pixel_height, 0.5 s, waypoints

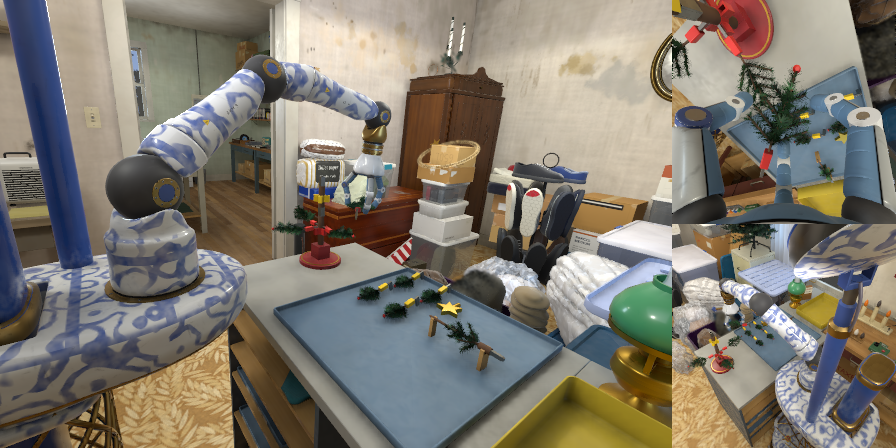R 91 225 941, -8 100 2, 90 8 -42, 74, tips 0 -48 146, 36 21 147, -40 23 146. Base. Camera 456, 1 29 96, 100 -5 0

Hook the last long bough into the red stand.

R354204197515571482486t500508499i493494498m508494498 B500500500
